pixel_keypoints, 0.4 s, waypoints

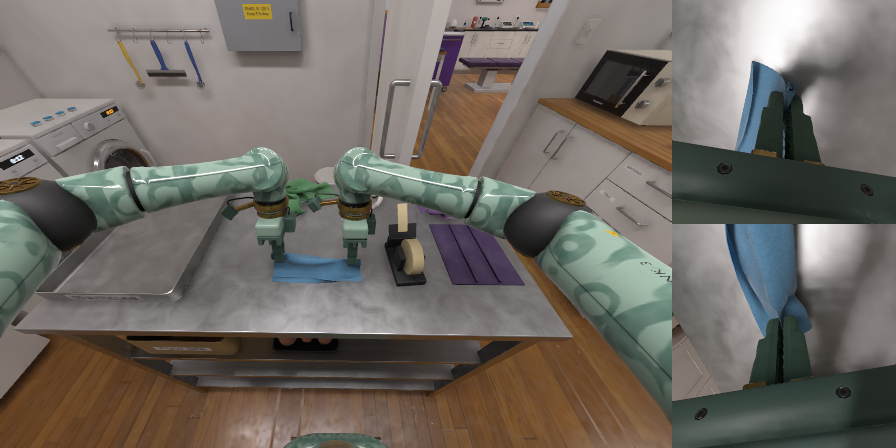R 37 80 528, 0 84 54, 1 -54 84, 3. L -135 77 539, 0 85 52, -1 -52 85, 4. Base. Head 0 45. Camera 477, 0 -71 -71

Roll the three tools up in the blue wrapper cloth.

R517471517515546491514541482 L437471519443539483441545492 B500500500 E500500
